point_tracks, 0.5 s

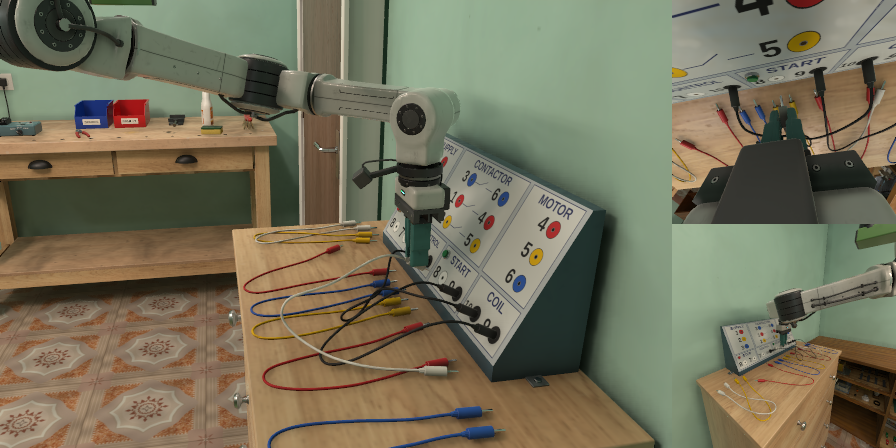R 129 51 926, 2 94 34, 20 33 -92, 11. Base. Camera 451, 1 -94 -33
0: (418.1, 182.4, 0.886)
1: (412.6, 251.2, 0.941)
2: (419.1, 258.7, 0.912)
base: (0.000, 0.000, 0.000)

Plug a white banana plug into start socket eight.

0: (424.6, 190.0, 0.892)
1: (420.2, 259.1, 0.943)
2: (424.4, 264.0, 0.924)
